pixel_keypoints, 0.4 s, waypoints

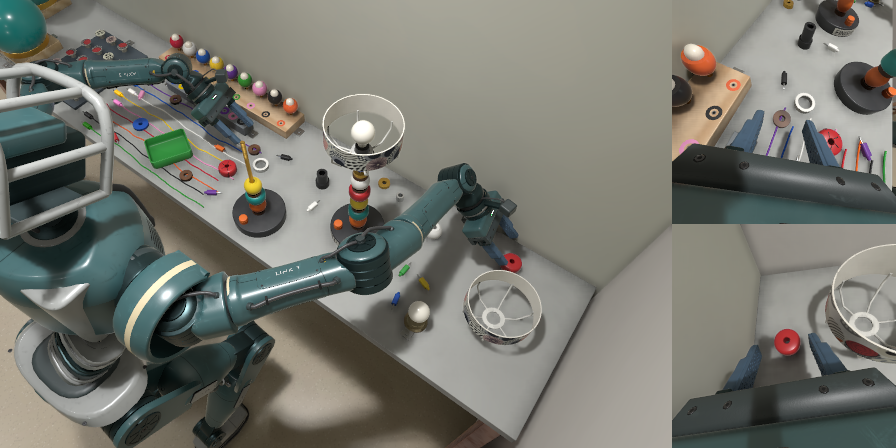R 372 49 1098, 62 65 43, -46 75 -47, 66. L -240 -237 1279, 65 62 44, -42 77 -48, 54. Base. Camera 1026, -1 -53 -85

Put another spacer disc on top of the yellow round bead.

R641478500 L376317508403383508418353508 B500500500
